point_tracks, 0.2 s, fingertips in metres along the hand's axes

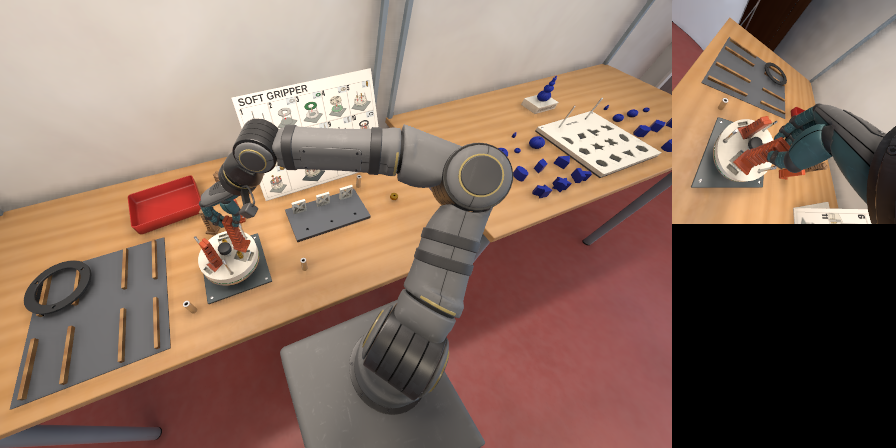R -223 -4 576, 1 60 80, -99 -8 7, 14, tips 13 25 104, 18 52 105, 4 51 105. Base. Camera 661, 0 -59 -80
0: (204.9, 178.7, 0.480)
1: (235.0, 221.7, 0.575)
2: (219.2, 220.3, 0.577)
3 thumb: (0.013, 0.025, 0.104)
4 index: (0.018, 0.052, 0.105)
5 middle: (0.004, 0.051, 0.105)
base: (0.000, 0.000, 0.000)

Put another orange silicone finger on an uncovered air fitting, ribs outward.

0: (199.0, 183.4, 0.488)
1: (226.0, 224.8, 0.583)
2: (216.9, 223.7, 0.585)
3 thumb: (0.014, 0.038, 0.101)
4 index: (0.017, 0.046, 0.103)
5 middle: (0.004, 0.046, 0.103)
